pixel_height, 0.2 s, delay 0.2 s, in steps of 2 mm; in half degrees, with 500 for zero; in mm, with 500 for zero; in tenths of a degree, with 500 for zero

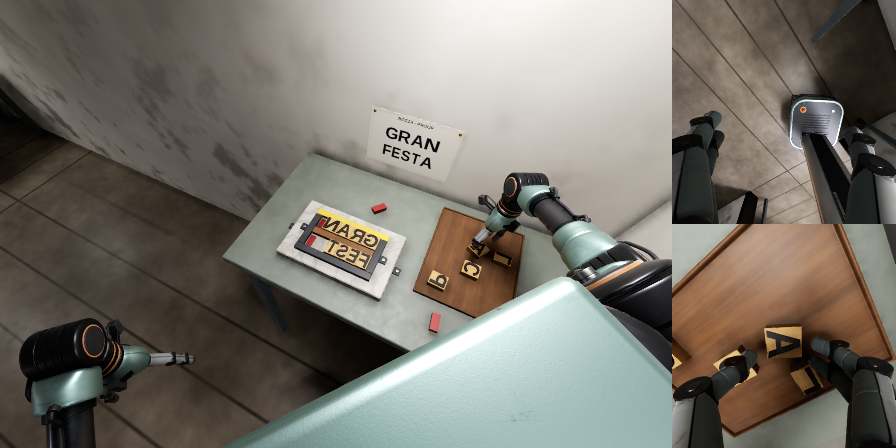R 448 748 474, 0 100 0, 85 0 53, 57, tips 0 -38 145, 12 36 146, -12 36 146. L -382 674 97, 0 100 0, 91 0 40, 126, tips 0 75 145, 12 -74 147, -12 -74 147. Base. Camera 1676, 0 81 58, 100 0 0

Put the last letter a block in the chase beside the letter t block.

R484240462500500499501t500500500i500500500m500500500 L150375501 B500500500
